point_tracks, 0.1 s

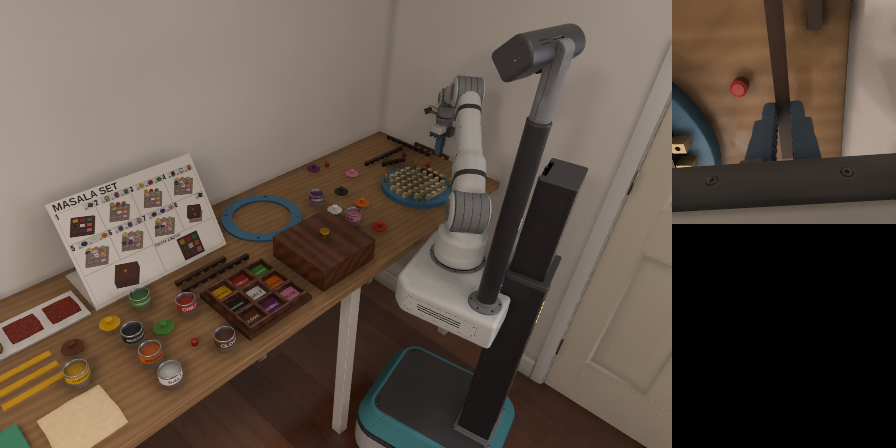R 420 -300 2065, -5 81 58, 69 -39 60, 11. Base. Camera 1859, 5 -81 -58
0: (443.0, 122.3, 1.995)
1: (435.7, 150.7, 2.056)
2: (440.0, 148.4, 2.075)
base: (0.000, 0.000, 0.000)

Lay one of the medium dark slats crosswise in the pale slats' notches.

0: (444.2, 117.0, 1.945)
1: (437.5, 145.9, 2.009)
2: (440.4, 144.4, 2.021)
